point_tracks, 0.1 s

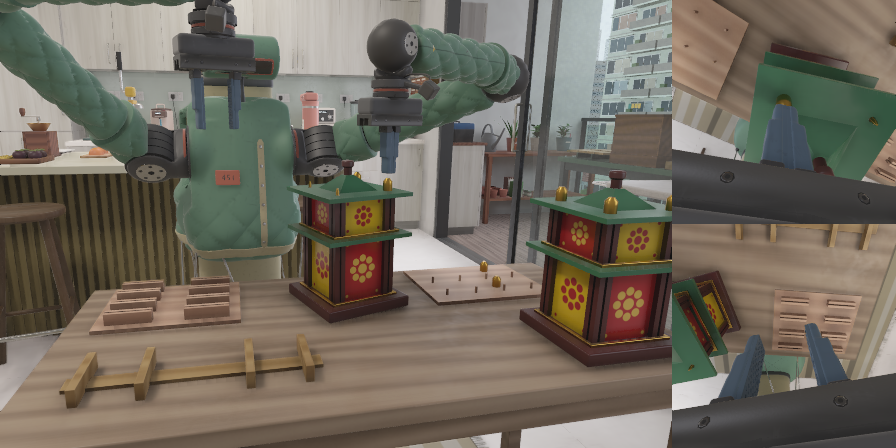R -181 -157 730, -1 98 22, -87 10 -48, 40. L 96 -104 871, -1 98 22, -87 10 -48, 0. Camera 1115, 1 -98 -22
0: (212.6, 37.1, 0.704)
1: (235.7, 120.3, 0.745)
2: (196.7, 120.3, 0.716)
10: (389.7, 97.8, 0.845)
11: (383.1, 166.0, 0.866)
12: (392.1, 165.5, 0.875)

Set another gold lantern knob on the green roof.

0: (212.5, 37.0, 0.704)
1: (235.5, 120.3, 0.745)
2: (196.6, 120.3, 0.716)
10: (393.8, 89.0, 0.844)
11: (380.8, 157.8, 0.859)
12: (402.3, 156.8, 0.882)
